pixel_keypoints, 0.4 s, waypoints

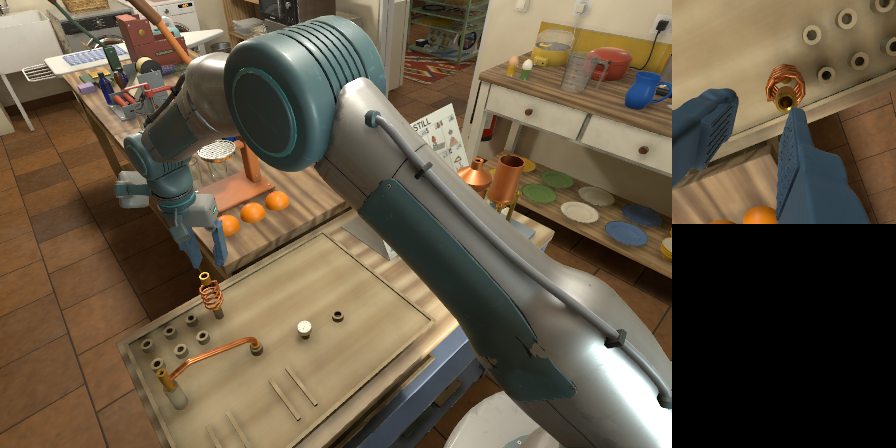R -276 70 759, 2 75 66, -100 1 2, 34. Base. Camera 738, -3 -75 -66

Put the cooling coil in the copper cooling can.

R340494502370560502344560501 B500500500
